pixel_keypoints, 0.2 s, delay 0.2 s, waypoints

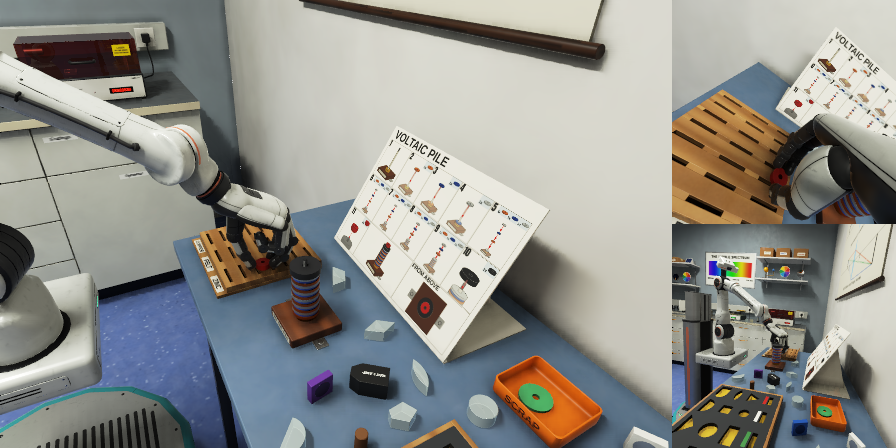R -153 72 899, -2 86 51, 91 -19 36, 23, tips 22 43 176, 34 88 178, 9 87 177, -14 57 91, -30 56 81. Camera 576, 2 -86 -52

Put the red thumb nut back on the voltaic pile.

R422459480420540484433535478t501511498i499494498m500496499r500501494l501502495
